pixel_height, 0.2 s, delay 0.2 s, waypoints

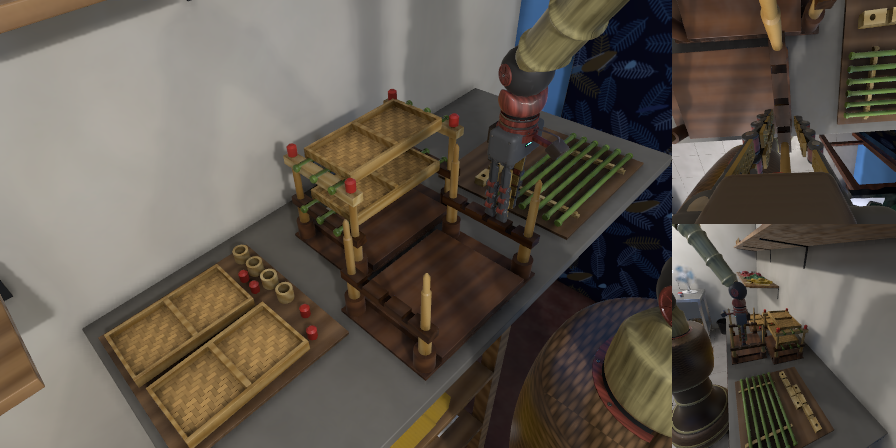R 266 649 750, 0 100 1, 76 -1 65, 33. Base. Camera 811, -7 67 74, 100 10 0

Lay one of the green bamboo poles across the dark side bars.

R510191186500509500485 B500500500
